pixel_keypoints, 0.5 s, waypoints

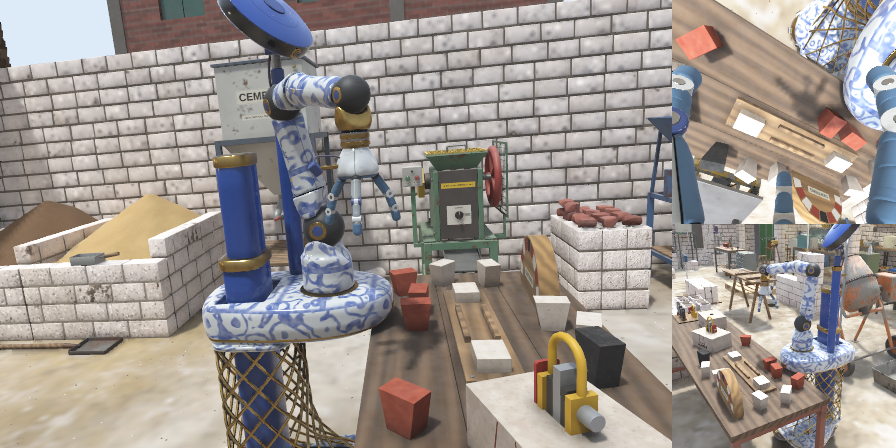R 51 -8 970, 8 98 19, 13 -20 97, 142, tips 0 -82 147, 71 41 147, -71 41 147. Base. Camera 524, -8 -98 -19

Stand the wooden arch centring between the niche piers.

R519406500520504508527484494t500503499i486492504m514492504 B500500500
